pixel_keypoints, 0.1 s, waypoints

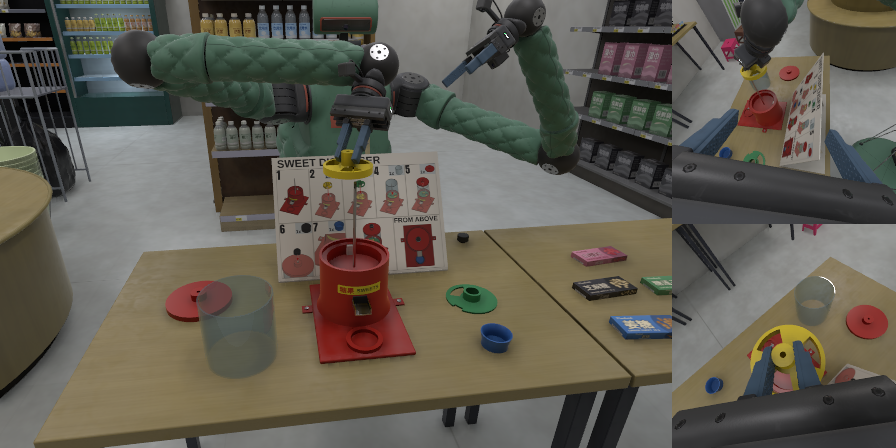R 23 -131 817, -29 92 -26, -91 -18 39, 24. L 279 -338 971, -74 67 -7, -16 -8 98, 110. Camera 556, -1 -91 -42

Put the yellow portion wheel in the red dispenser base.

R534323484526405485510402481 L659226501609287500635264500
